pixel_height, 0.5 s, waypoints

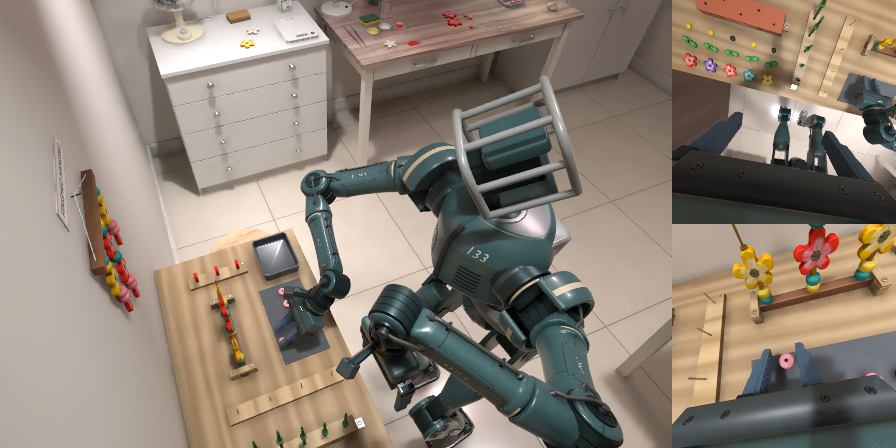R -135 1121 581, -65 71 -28, -39 1 92, 31. L 86 797 341, 0 100 0, -41 0 91, 110. Base. Camera 1165, 0 76 65, 100 0 0

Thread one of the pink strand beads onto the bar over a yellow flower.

R282339017500500500487 L383372368 B500500500
